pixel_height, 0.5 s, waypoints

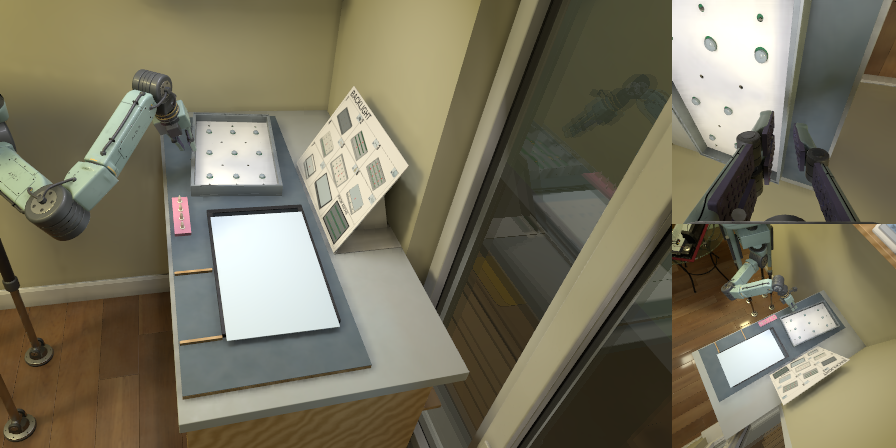R -314 799 1272, 17 88 45, -92 31 -25, 19. Base. Camera 913, 8 63 77, 99 -13 0

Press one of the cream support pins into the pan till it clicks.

R179182080454505519500 B500500500
